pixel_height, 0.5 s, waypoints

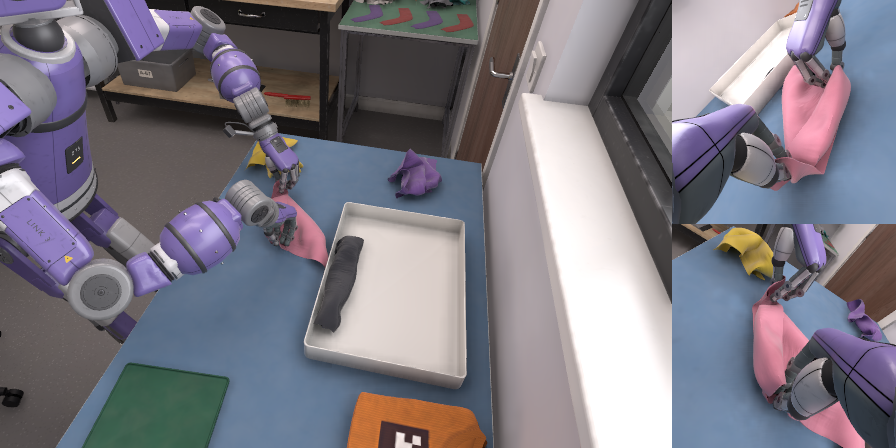R -118 746 719, -1 100 -2, 46 2 89, 0, tips 14 39 124, 21 50 125, 5 50 125, -12 47 122. L -122 725 893, 0 100 0, -78 0 63, 0, tips 12 -47 123, 22 -51 126, 1 -51 125, -12 -47 122. Base. Camera 762, 2 69 72, 100 -3 0

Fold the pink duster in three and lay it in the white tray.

R276237021501501501500t507538479i497478489m500490495r500500500 L281185041500499500501t508464479i496524488m503511494r500499500
